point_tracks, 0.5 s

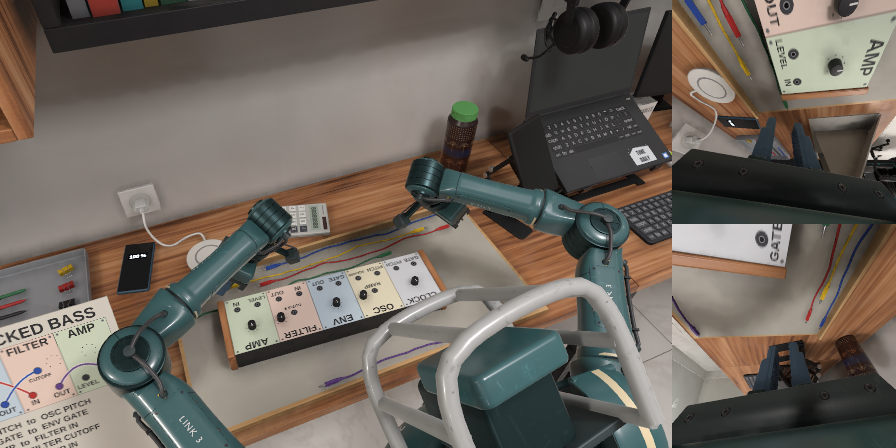R 248 -12 1088, 41 34 84, -64 -55 54, 15. L -221 115 977, -52 58 62, -8 70 -71, 23. Base. Camera 919, 0 -70 -71
0: (435.7, 196.1, 0.987)
1: (455.5, 221.9, 1.079)
2: (443.0, 213.1, 1.098)
10: (247.3, 248.2, 0.902)
11: (219.1, 290.7, 0.962)
12: (224.5, 273.4, 0.993)
base: (0.000, 0.000, 0.000)

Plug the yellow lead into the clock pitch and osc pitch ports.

0: (400.2, 179.0, 1.060)
1: (427.0, 206.4, 1.141)
2: (418.4, 197.0, 1.163)
10: (253.6, 221.6, 0.980)
11: (228.2, 269.0, 1.024)
12: (226.3, 253.6, 1.054)
